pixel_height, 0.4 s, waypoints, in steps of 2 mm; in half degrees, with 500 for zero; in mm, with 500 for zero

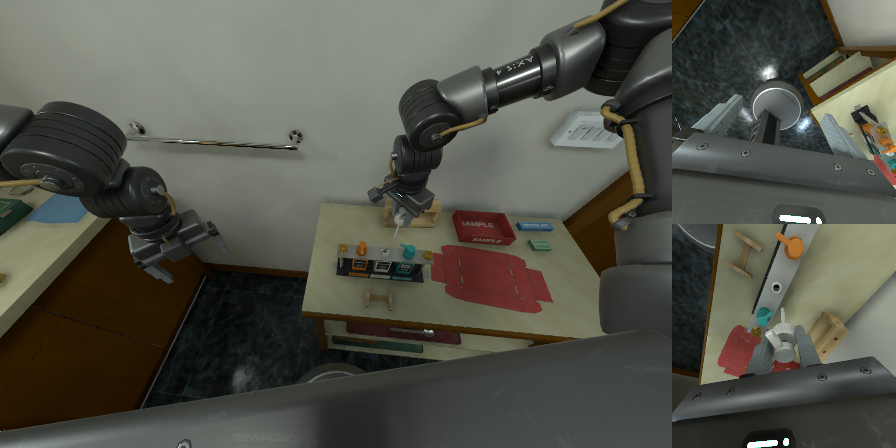R 174 456 382, 11 99 7, -57 1 82, 31. L -304 436 238, 0 100 0, 81 0 58, 110. Camera 1539, 0 79 62, 100 0 0

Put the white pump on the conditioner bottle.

R393226535499427500487 L196261551
